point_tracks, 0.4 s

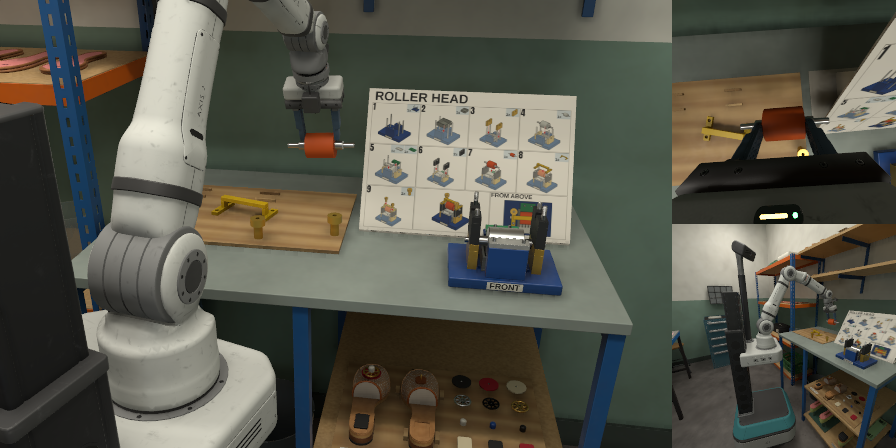R -33 -185 1279, 10 72 68, 99 2 -16, 60. Base. Camera 547, 1 -91 -41
0: (311.5, 80.7, 1.197)
1: (299.7, 132.3, 1.285)
2: (338.0, 132.1, 1.272)
base: (0.000, 0.000, 0.000)

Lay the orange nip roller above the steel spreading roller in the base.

0: (351.3, 76.0, 1.137)
1: (341.8, 131.8, 1.223)
2: (377.4, 129.8, 1.210)
